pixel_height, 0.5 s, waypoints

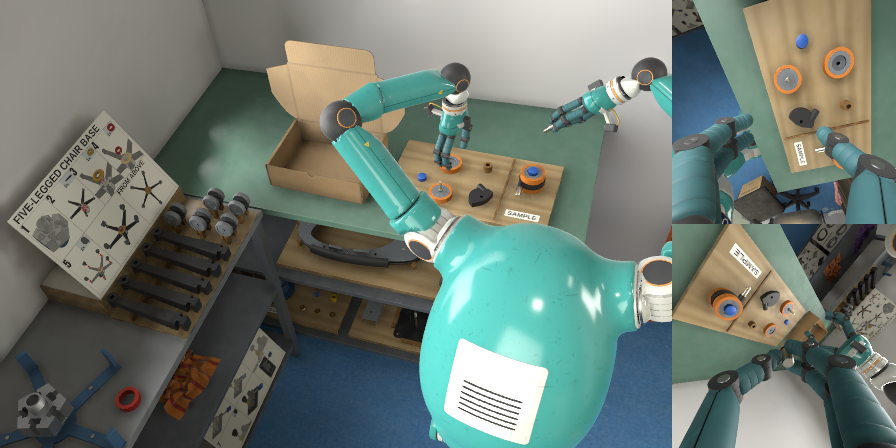R 400 1141 1297, -71 68 20, -68 -58 -45, 1, tips 0 -10 145, 12 9 147, -12 8 147. L 152 1225 1316, 0 100 0, 64 1 77, 70, tips 0 45 146, 12 -42 147, -12 -42 147. Base. Camera 1431, -9 74 67, 99 12 0

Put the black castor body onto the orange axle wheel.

R558123289500500500499t500504498i500497499m500496499 L467165153500426499491t500493499i500507499m500507499 B500500500
